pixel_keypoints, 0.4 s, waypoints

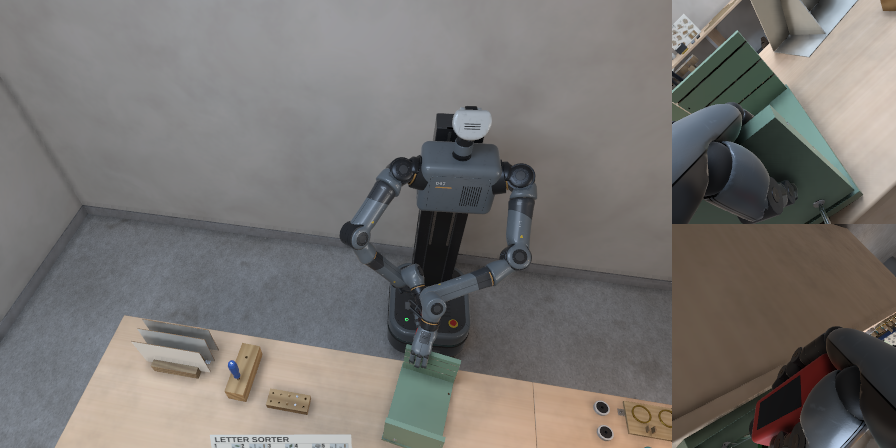R 337 408 1918, -29 76 -58, 85 48 20, 35, tips 7 21 122, 25 69 125, 6 75 125, -14 67 122. L 289 473 1770, 3 66 75, 34 -72 61, 9, tips 16 -42 122, 25 -67 124, 6 -68 124, -14 -68 120. Base. Camera 1778, -4 -64 -77

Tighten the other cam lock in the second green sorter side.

R590619497580655498588662496t511544482i498472489m500481494r500498499 L582675506579695504578701508t509459472i498527489m500514495r501506499 B500500500
